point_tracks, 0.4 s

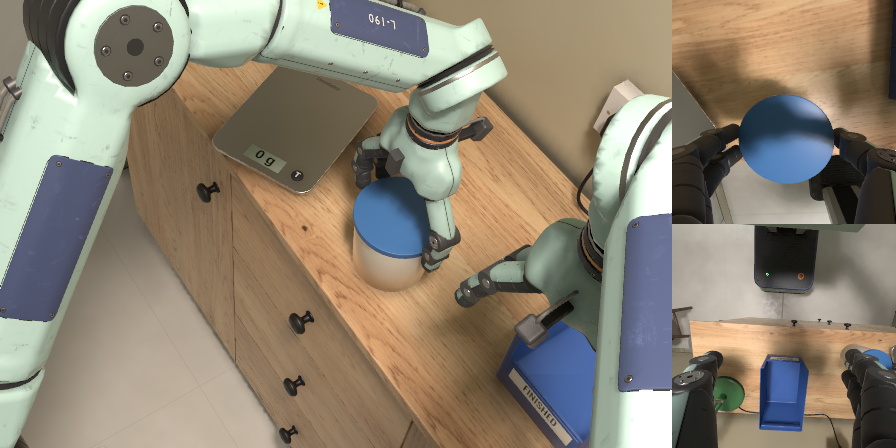R 186 121 768, -9 55 83, -56 -71 42, 152, tips 0 -92 177, 15 90 178, -15 90 178. L 82 -14 1084, -12 50 86, 49 78 -39, 115, tips 0 72 176, 15 -65 178, -15 -66 178. Camera 999, 9 -55 -83
0: (589.3, 293.1, 0.668)
1: (612.0, 438.0, 0.732)
2: (483.5, 286.4, 0.804)
3: (0.000, -0.092, 0.177)
4: (0.015, 0.090, 0.178)
5: (-0.015, 0.090, 0.178)
10: (420.0, 157.5, 0.981)
11: (429.0, 254.3, 1.058)
12: (372.8, 171.2, 1.110)
13: (0.000, 0.072, 0.176)
14: (0.015, -0.065, 0.178)
15: (-0.015, -0.066, 0.178)

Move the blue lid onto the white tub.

0: (589.4, 293.1, 0.668)
1: (612.1, 438.1, 0.731)
2: (483.5, 286.4, 0.804)
10: (420.0, 158.0, 0.982)
11: (431.2, 257.9, 1.056)
12: (370.8, 168.6, 1.112)
13: (0.000, 0.077, 0.176)
14: (0.015, -0.070, 0.178)
15: (-0.015, -0.071, 0.178)
